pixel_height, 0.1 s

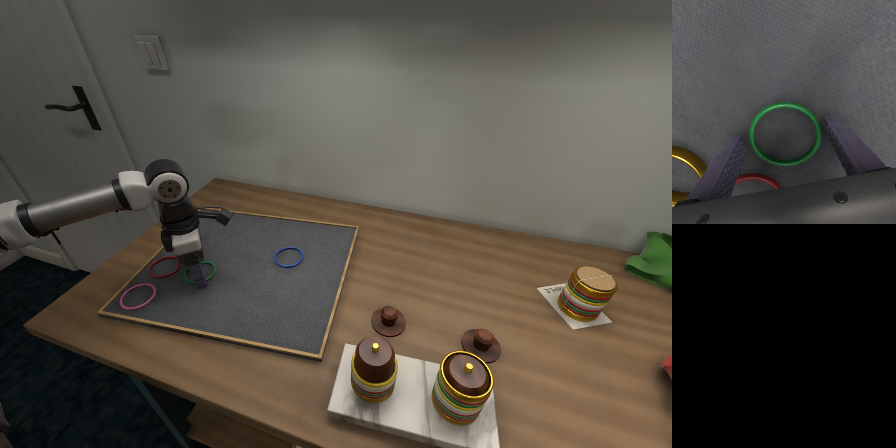R -314 517 527, 0 100 0, 40 0 -92, 79. Base. Camera 538, -1 60 80, 100 2 0

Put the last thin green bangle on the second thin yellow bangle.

R198268021500500500482 B500500500
